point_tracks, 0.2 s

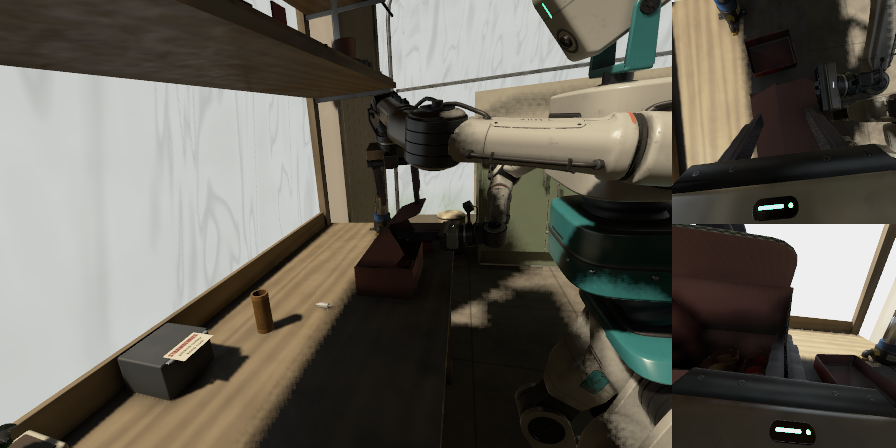R 199 33 1018, -92 2 40, 38 -26 89, 2. L 176 -67 913, 23 77 59, 93 -1 -36, 80. Base. Camera 438, -10 -96 -28
0: (441.0, 233.4, 0.970)
1: (399.3, 234.7, 1.008)
2: (400.9, 232.6, 1.028)
10: (393.3, 159.8, 0.842)
11: (417.6, 197.9, 0.895)
12: (381.2, 199.1, 0.931)
base: (0.000, 0.000, 0.000)

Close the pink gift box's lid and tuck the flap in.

0: (440.6, 233.0, 0.970)
1: (399.0, 235.1, 1.009)
2: (400.6, 232.9, 1.029)
10: (396.5, 170.5, 0.848)
11: (418.4, 208.8, 0.903)
12: (382.4, 207.9, 0.937)
